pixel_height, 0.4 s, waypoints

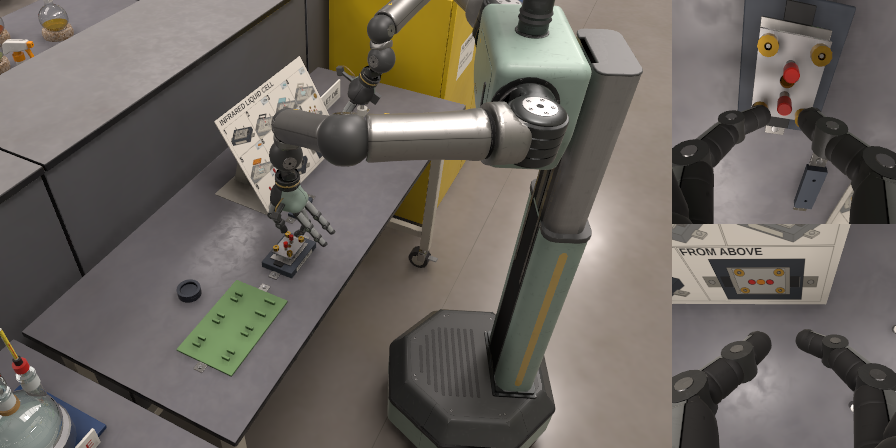R 33 1003 1585, -41 89 19, 42 0 91, 17, tips 0 -18 145, 23 103 129, 0 16 146, -23 102 130. L -111 1058 1136, 0 100 0, -93 0 37, 19, tips 0 19 145, 23 -100 132, 0 -17 147, -23 -102 129. Base. Camera 1146, 0 67 74, 100 0 0

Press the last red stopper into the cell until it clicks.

R345114142500500500501t500500500i500500500m500500500r500500500 L290229086500500500487t500493500i500497497m500507500r500500500 B500500500
